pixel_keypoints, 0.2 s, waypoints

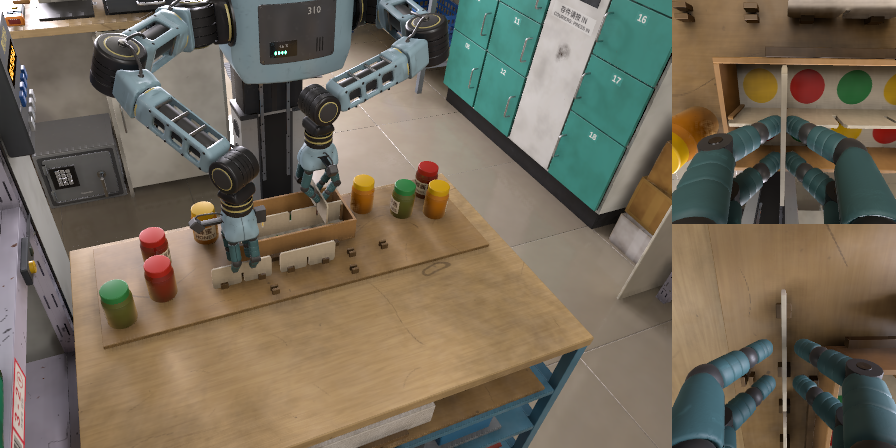R -192 71 1097, -6 75 66, -38 -62 68, 17, tips 19 -17 131, 19 17 131, -19 16 131, -19 -16 131. L -43 -72 1225, -4 75 66, -92 22 -32, 0, tips 19 7 130, 19 -8 130, -19 -8 130, -19 6 131. Base. Camera 855, 5 -76 -65

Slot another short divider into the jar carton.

R402493510408567511404551507t500502500i500498500m500499500r500501500 L480405519476471518483468518t500487493i500521488m500522487r500478487 B500500500
